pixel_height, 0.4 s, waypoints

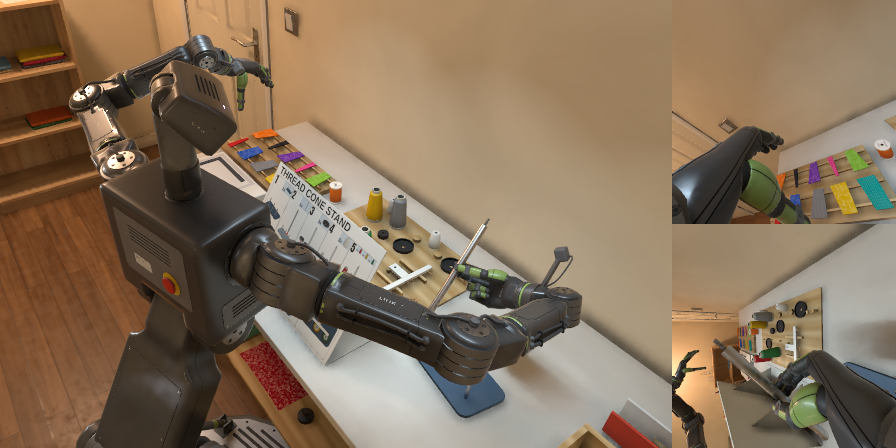R 286 799 884, -93 -13 34, 15 72 68, 9, tips 15 35 124, 24 59 125, 6 59 125, -10 42 56, -22 42 51. L -209 677 1457, 17 96 20, -62 26 -74, 96, tips 15 12 123, 21 -106 124, 4 -106 125, -13 -107 122, -28 -104 102. Base. Camera 1008, 2 61 79, 100 -2 0

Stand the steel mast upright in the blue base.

R477288202540519463491t502522491i498489496m499489495r500500500l501500500 L254094331 B500500500
